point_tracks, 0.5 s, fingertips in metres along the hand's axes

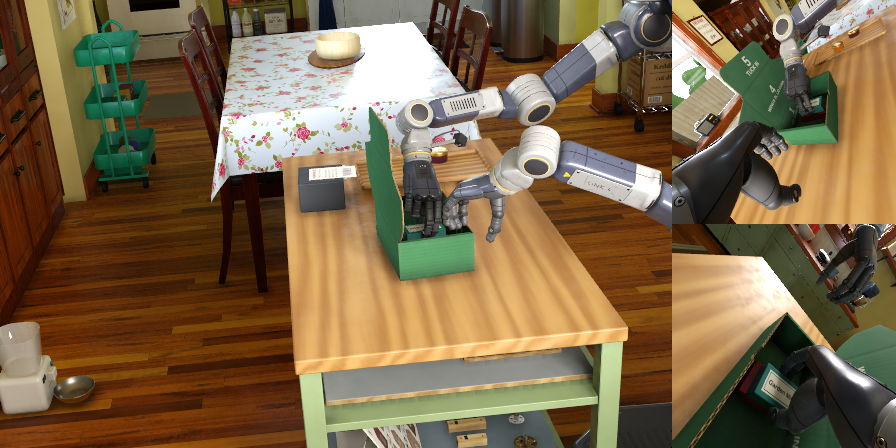R 189 6 1950, -8 92 38, 19 39 -90, 45, tips 14 15 124, 24 75 125, 6 75 125, -10 42 56, -22 41 51. L 261 7 1703, -4 85 52, 69 40 -61, 52, tips 15 -13 125, 21 -80 125, 4 -80 125, -13 -81 122, -28 -82 109. Base. Camera 866, -7 -91 -40
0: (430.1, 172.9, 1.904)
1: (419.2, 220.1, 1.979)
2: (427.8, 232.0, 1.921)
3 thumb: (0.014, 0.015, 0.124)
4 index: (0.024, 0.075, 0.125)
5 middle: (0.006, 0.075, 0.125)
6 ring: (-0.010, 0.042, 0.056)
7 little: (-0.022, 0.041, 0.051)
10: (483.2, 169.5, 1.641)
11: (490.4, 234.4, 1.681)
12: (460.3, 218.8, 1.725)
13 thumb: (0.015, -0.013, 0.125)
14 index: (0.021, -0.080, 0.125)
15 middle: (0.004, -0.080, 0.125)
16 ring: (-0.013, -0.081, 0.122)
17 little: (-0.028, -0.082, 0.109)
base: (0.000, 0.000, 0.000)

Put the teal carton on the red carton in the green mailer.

0: (430.0, 173.2, 1.905)
1: (418.5, 219.3, 1.985)
2: (428.5, 233.3, 1.916)
3 thumb: (0.014, 0.011, 0.124)
4 index: (0.024, 0.081, 0.125)
5 middle: (0.007, 0.081, 0.125)
6 ring: (-0.010, 0.041, 0.056)
7 little: (-0.021, 0.041, 0.051)
10: (483.2, 169.4, 1.641)
11: (490.5, 234.4, 1.681)
12: (460.3, 218.7, 1.725)
13 thumb: (0.015, -0.013, 0.124)
